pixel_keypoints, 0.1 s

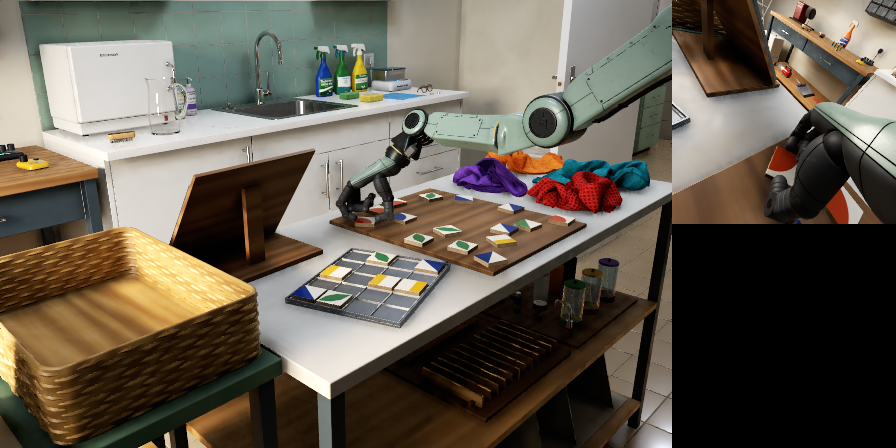R 71 -4 1464, -3 99 11, -97 -5 22, 26, tips 22 23 129, 22 85 130, 8 53 89, -14 48 80. Base. Camera 488, -2 -95 -32

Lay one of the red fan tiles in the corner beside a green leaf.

R529422500534497501522495499t500505499i501495498m500500496r500500496 B500500500
